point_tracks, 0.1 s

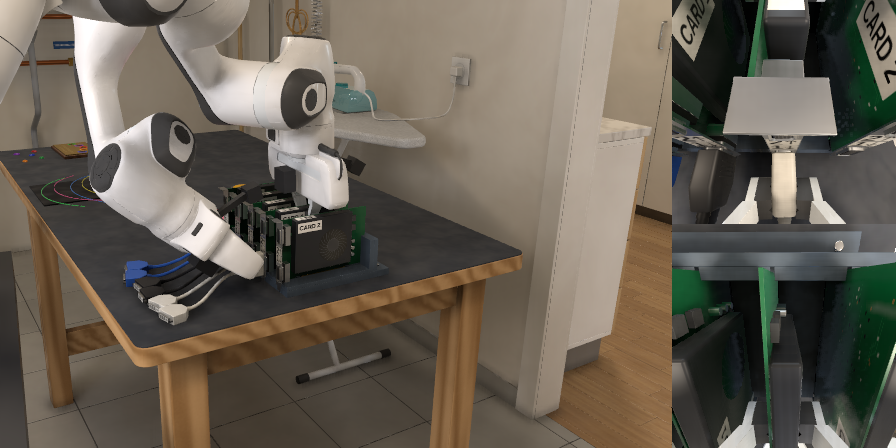R -48 -21 1172, -1 93 36, 54 31 -79, 17. L -145 58 1136, 61 49 62, 55 30 -78, 14. Camera 475, 3 -95 -32
0: (305.9, 140.5, 1.129)
1: (300.8, 207.4, 1.187)
2: (312.1, 213.9, 1.158)
10: (190.7, 222.8, 1.062)
11: (250.3, 262.8, 1.123)
12: (240.9, 255.5, 1.150)

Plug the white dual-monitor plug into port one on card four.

0: (306.0, 140.5, 1.129)
1: (299.1, 206.4, 1.192)
2: (313.9, 215.0, 1.153)
10: (190.8, 222.5, 1.062)
11: (252.6, 264.5, 1.117)
12: (238.8, 253.8, 1.156)
